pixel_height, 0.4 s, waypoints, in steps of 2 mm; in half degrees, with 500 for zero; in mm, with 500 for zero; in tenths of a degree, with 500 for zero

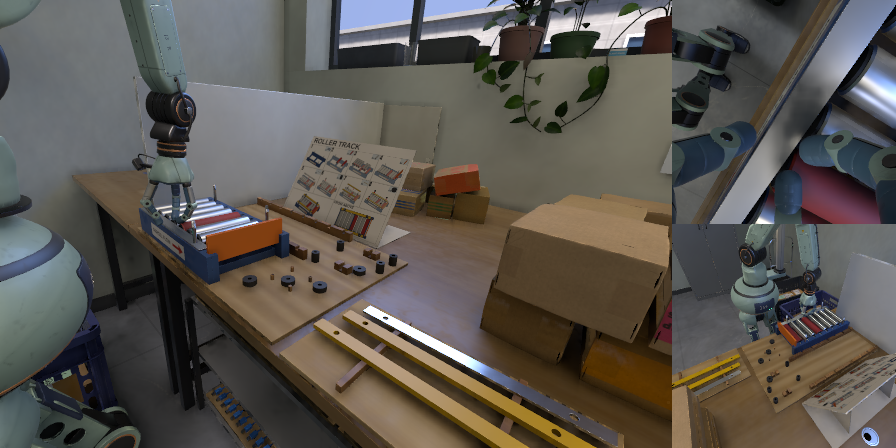R -379 266 708, -9 99 -5, 67 10 74, 27, tips 0 -29 147, 14 12 144, -14 12 143. Base. Camera 1108, 2 34 94, 100 -6 0

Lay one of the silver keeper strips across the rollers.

R171217421500500500518t500501499i514502503m483504505 B500500500
